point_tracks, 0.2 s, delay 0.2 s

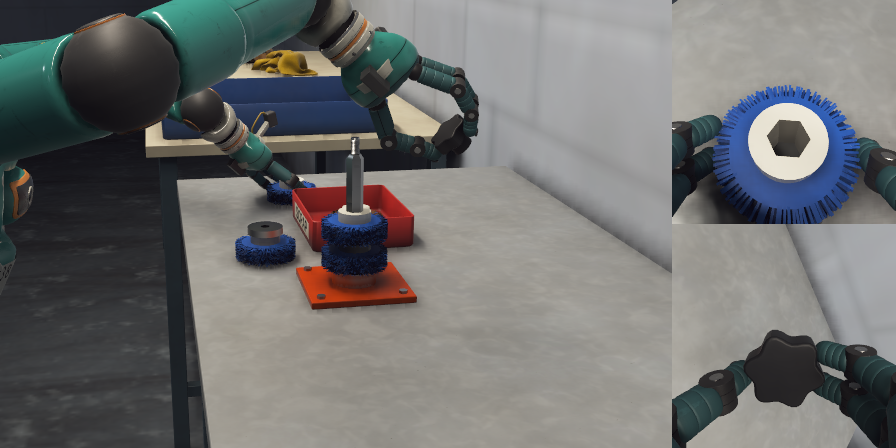R 128 -101 1090, 72 60 35, 69 -57 -45, 38, tips 0 -28 145, 12 27 146, -12 25 146. L -84 -63 1728, 58 54 61, 59 24 -77, 85, tips 0 54 146, 12 -48 147, -12 -48 146. Base. Camera 464, 0 -96 -29
0: (373.4, 64.0, 1.048)
1: (429.2, 148.9, 1.103)
2: (466.9, 118.1, 1.077)
3: (0.000, -0.028, 0.145)
4: (0.012, 0.027, 0.146)
5: (-0.012, 0.025, 0.146)
10: (245.8, 149.0, 1.655)
11: (304.8, 194.0, 1.688)
12: (272.8, 181.8, 1.769)
13: (0.000, 0.054, 0.146)
14: (0.012, -0.048, 0.147)
15: (-0.012, -0.048, 0.146)
base: (0.000, 0.000, 0.000)

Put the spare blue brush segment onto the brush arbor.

0: (373.4, 63.9, 1.048)
1: (434.1, 144.9, 1.099)
2: (461.9, 122.1, 1.080)
3: (0.000, -0.015, 0.141)
4: (0.012, 0.015, 0.143)
5: (-0.012, 0.019, 0.145)
10: (245.6, 138.2, 1.648)
11: (302.2, 182.8, 1.687)
12: (275.5, 172.9, 1.755)
13: (0.000, 0.033, 0.145)
14: (0.012, -0.033, 0.146)
15: (-0.012, -0.032, 0.145)
